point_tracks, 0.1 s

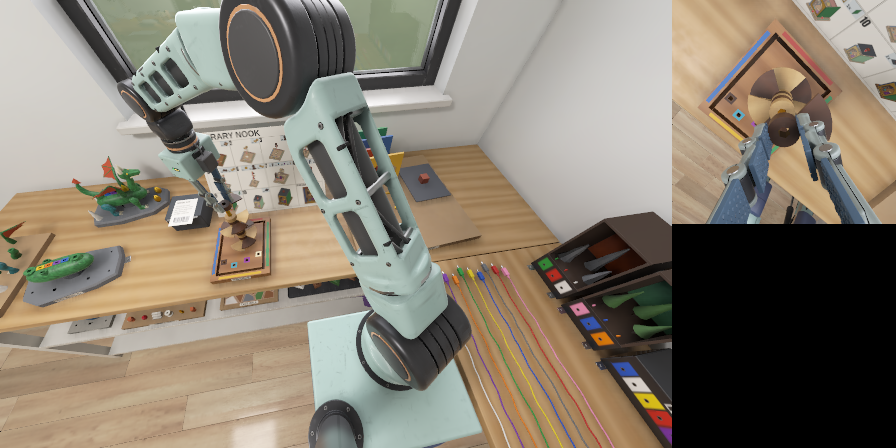R -318 -64 624, 3 58 82, 35 -77 53, 29. Base. Head -10 55. Camera 1479, 0 -57 -82
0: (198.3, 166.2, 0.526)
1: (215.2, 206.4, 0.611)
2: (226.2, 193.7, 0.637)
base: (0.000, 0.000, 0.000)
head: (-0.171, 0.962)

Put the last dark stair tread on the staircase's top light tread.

0: (198.7, 168.1, 0.532)
1: (216.0, 206.5, 0.619)
2: (225.0, 196.2, 0.640)
